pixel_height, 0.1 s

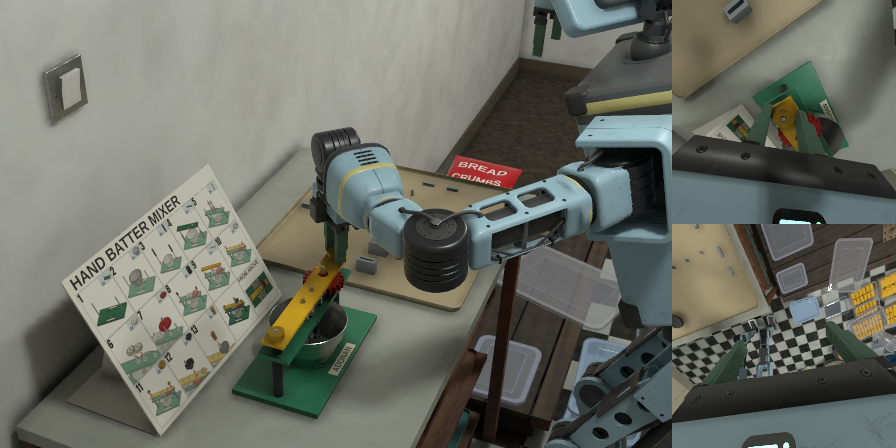R 478 721 1909, 0 100 0, 52 0 86, 110. L 4 915 1357, 0 100 0, 40 0 -92, 34. Base. Camera 1067, 0 53 85, 100 -1 0

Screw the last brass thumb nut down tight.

R546041346 L335250152500447500500
